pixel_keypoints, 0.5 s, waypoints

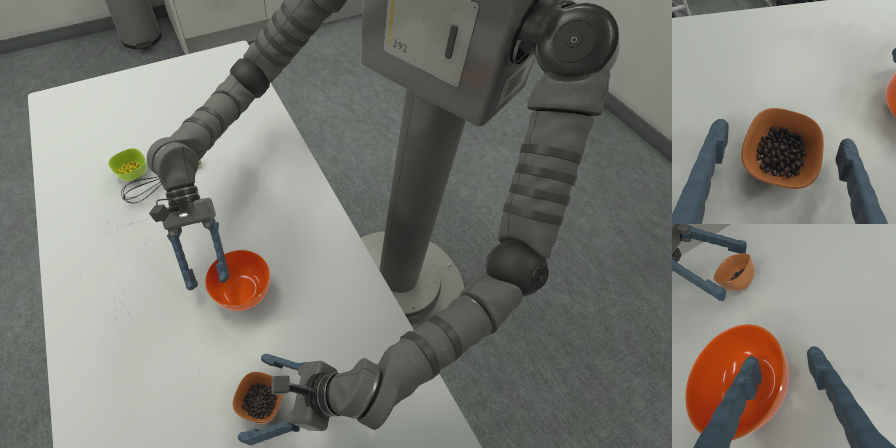R -270 113 939, 24 96 12, -97 23 9, 55. L -138 315 815, -75 26 61, 19 -80 57, 124. Camera 883, 0 -58 -81

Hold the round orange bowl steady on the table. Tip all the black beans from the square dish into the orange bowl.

R356501502377581505368585499 L468755506429716491414803520
